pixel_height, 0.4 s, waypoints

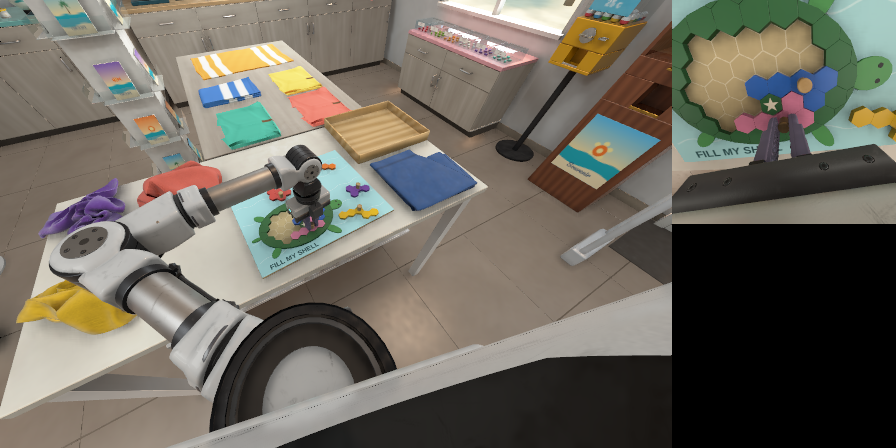R -73 543 399, 0 100 0, 79 0 61, 14. Camera 581, 0 81 59, 100 0 0

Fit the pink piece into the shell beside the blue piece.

R311223038500500500515
